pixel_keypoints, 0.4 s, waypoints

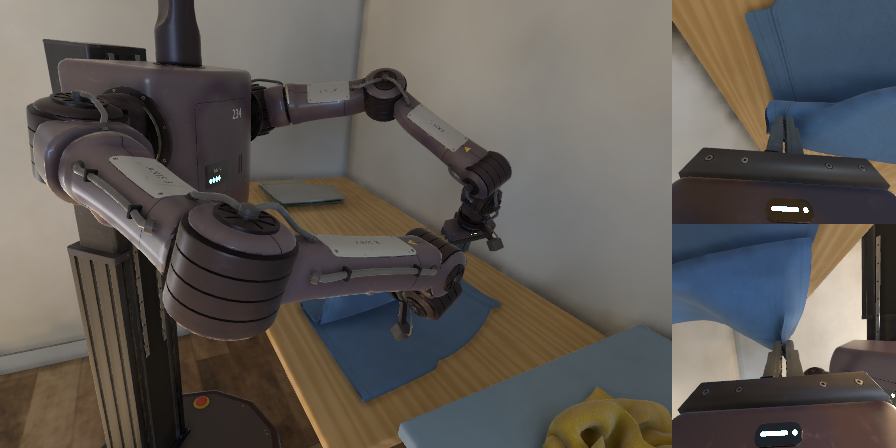R 44 74 746, -47 -11 88, -88 10 -46, 5. L 316 71 985, 2 63 78, -97 21 -14, 3. Base. Camera 528, 9 -92 -39

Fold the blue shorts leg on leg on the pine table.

R565603480534578486520582482 L637508492622552493627550491 B500500500
